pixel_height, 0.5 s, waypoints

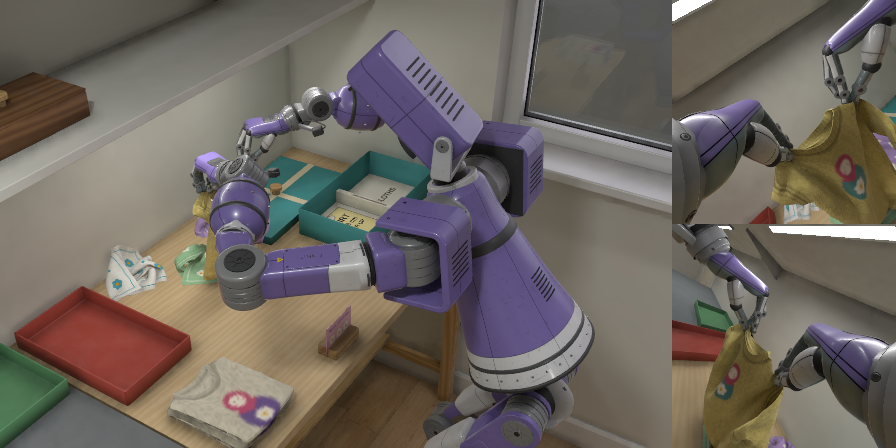R -221 972 1738, -46 88 -12, -85 -48 -23, 0, tips 15 39 125, 21 49 125, 5 47 126, -12 47 122. L -295 972 1620, -32 86 39, 55 50 -67, 0, tips 15 -40 125, 21 -54 127, 2 -47 125, -12 -47 122. Base. Camera 1281, 0 55 83, 100 0 0

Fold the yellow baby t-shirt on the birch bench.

R267192240501515490500t504536481i498480491m500490494 L231219240489502492500t505465483i498525489m503509495 B500500500
